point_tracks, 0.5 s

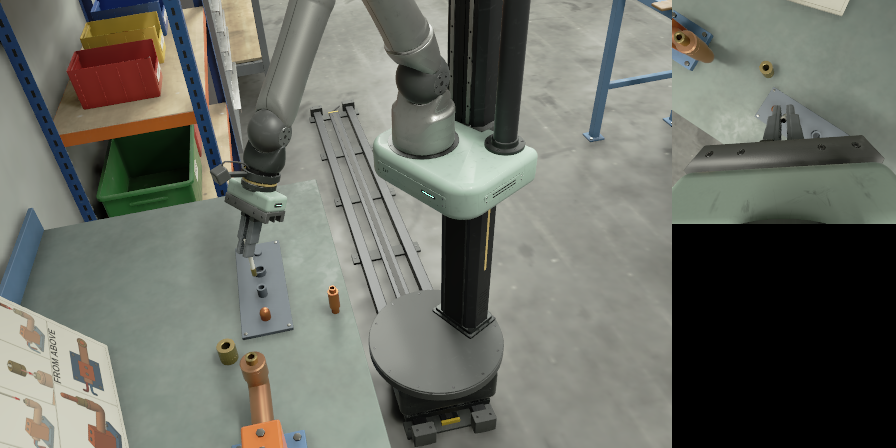R -166 46 1116, -23 93 30, -74 -37 57, 7. Base. Camera 1731, -10 -77 -62
0: (257.3, 186.3, 1.080)
1: (249.7, 250.8, 1.108)
2: (240.1, 245.0, 1.124)
base: (0.000, 0.000, 0.000)

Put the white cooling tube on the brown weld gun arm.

0: (248.7, 198.5, 0.967)
1: (242.7, 270.2, 0.995)
2: (233.9, 266.0, 1.005)
